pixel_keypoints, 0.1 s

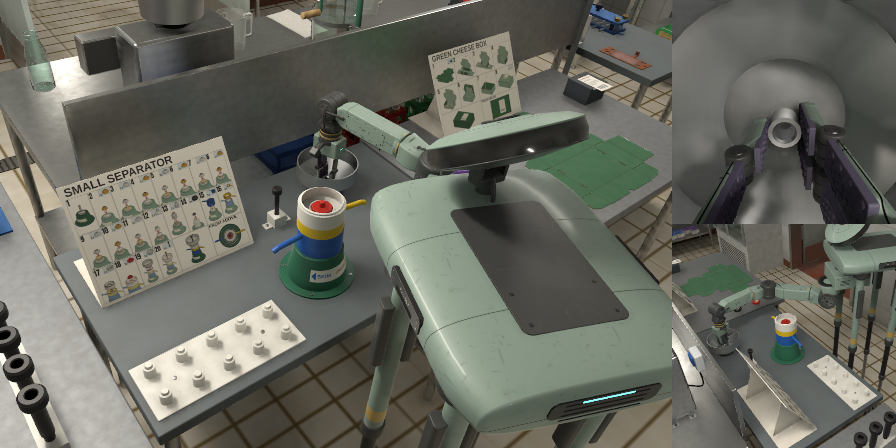R -27 -144 1843, -7 75 65, -80 -44 42, 24. Base. Camera 1130, 8 -76 -65

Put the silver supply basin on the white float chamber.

R493379500495432501486425499 B500500500
